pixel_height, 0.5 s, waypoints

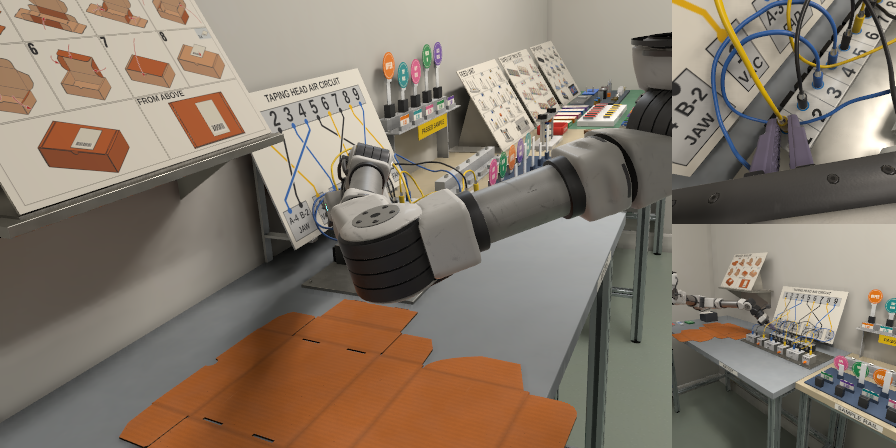R -9 384 1157, -19 70 69, 96 -1 27, 11. Base. Camera 458, -3 30 95, 100 9 0

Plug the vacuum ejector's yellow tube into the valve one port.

R348234064500500500489 B500500500
